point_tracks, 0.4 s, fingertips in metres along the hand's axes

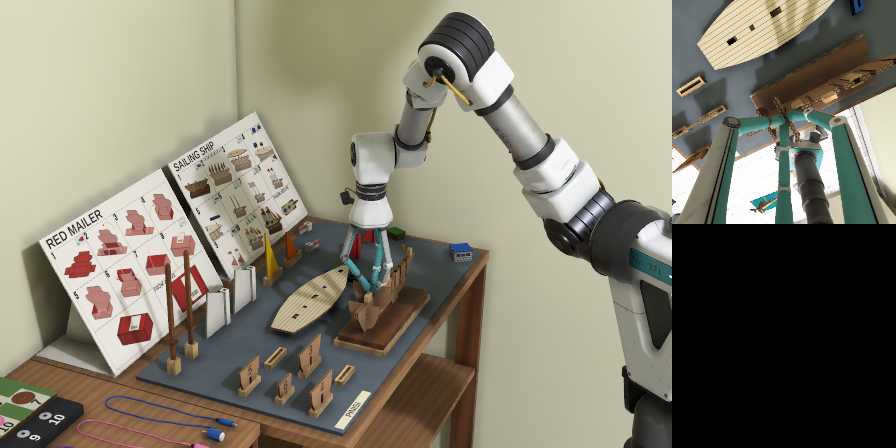R 70 127 2133, 1 91 42, 99 -6 12, 0, tips 0 -3 198, 10 5 199, -5 3 197. Base. Camera 1118, 1 -91 -41
0: (369.8, 232.5, 2.082)
1: (364.4, 286.2, 2.132)
2: (374.3, 285.5, 2.134)
3 thumb: (0.000, -0.003, 0.198)
4 index: (0.010, 0.005, 0.199)
5 middle: (-0.005, 0.003, 0.197)
base: (0.000, 0.000, 0.000)

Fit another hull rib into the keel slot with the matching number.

0: (369.7, 234.0, 2.084)
1: (363.9, 287.6, 2.133)
2: (374.4, 286.9, 2.136)
3 thumb: (0.000, 0.006, 0.194)
4 index: (-0.003, -0.005, 0.193)
5 middle: (0.004, -0.002, 0.193)
